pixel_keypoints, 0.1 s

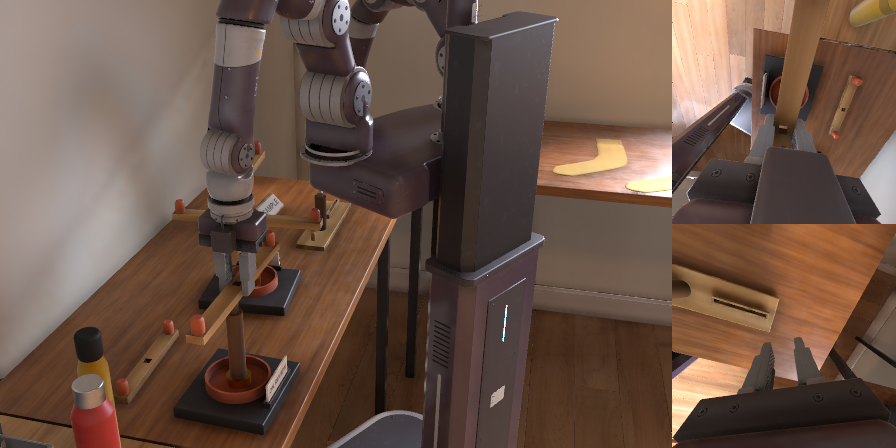R 29 -149 2059, 1 90 44, -23 -42 88, 30. L -157 95 1262, 1 90 44, -96 -12 26, 28. Base. Camera 856, -1 -90 -43

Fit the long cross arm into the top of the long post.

R510347500 L394486504388584503410590505 B500500500
